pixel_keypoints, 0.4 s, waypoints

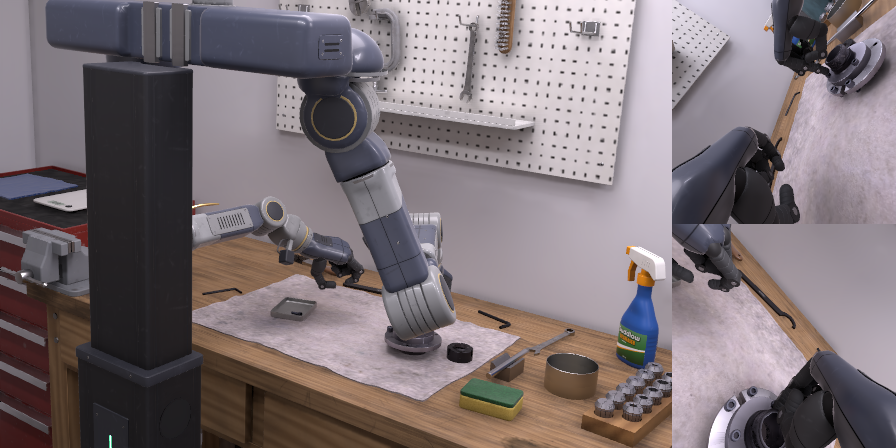R 165 183 1730, -4 96 27, 30 -24 92, 0, tips 21 44 80, 17 46 124, 6 44 74, -10 40 66, -22 39 60. L 12 133 1854, 20 80 56, -97 23 2, 8, tips 17 -30 106, 18 -64 108, 7 -43 74, -10 -40 66, -21 -39 60. Base. Camera 677, 4 -97 -26

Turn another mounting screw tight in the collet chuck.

R584557502575643504584641498t501500500i499508502m500500500r500500500l500500501 L493525500496594501512588500t500500500i500501500m500500500r500500500l500500500 B500500500
